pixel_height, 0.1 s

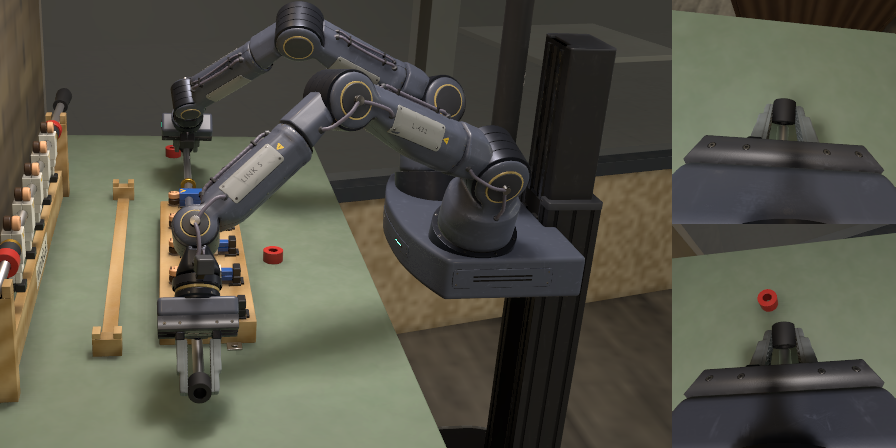R -306 724 2196, -12 71 70, 99 0 16, 30. L -142 723 1160, 12 71 -69, -99 1 -16, 31. Base. Camera 779, 2 38 93, 100 -6 0

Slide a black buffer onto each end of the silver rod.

R185147055500500500470 L199382057501500501470 B500500500
